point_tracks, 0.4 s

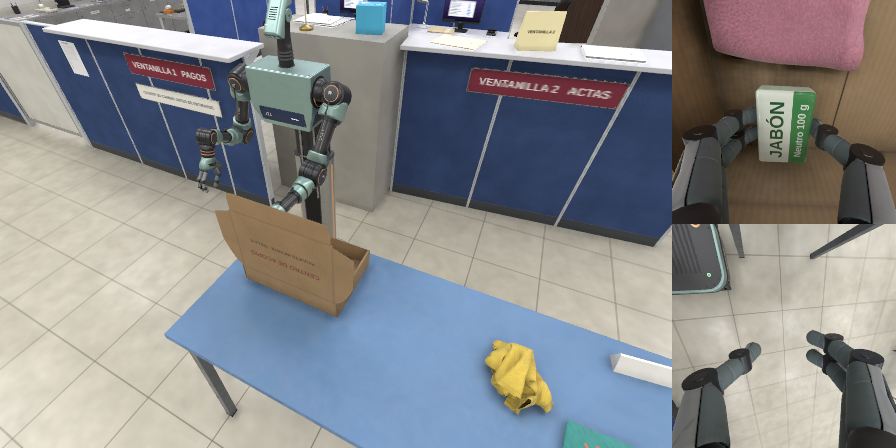R -590 -175 1622, -10 88 46, -44 38 -81, 50, tips 0 -34 145, 12 33 147, -12 33 147. L -253 177 1416, -1 77 64, 89 29 -35, 50, tips 0 34 146, 12 -33 147, -12 -33 147. Base. Camera 1122, -2 -74 -67
0: (207.4, 161.0, 1.567)
1: (214.6, 183.5, 1.651)
2: (203.5, 187.8, 1.594)
3: (0.000, -0.034, 0.145)
4: (0.012, 0.033, 0.147)
5: (-0.012, 0.033, 0.147)
10: (269.9, 244.7, 1.340)
11: (280.4, 269.0, 1.404)
12: (266.3, 263.3, 1.429)
13: (0.000, 0.034, 0.146)
14: (0.012, -0.033, 0.147)
15: (-0.012, -0.033, 0.147)
base: (0.000, 0.000, 0.000)

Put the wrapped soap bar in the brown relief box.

0: (207.4, 161.0, 1.567)
1: (214.6, 183.5, 1.651)
2: (203.5, 187.9, 1.594)
3: (0.000, -0.034, 0.146)
4: (0.012, 0.032, 0.147)
10: (269.9, 246.2, 1.345)
11: (279.0, 269.6, 1.412)
12: (267.9, 265.1, 1.432)
13: (0.000, 0.020, 0.143)
14: (0.012, -0.020, 0.144)
15: (-0.012, -0.022, 0.145)
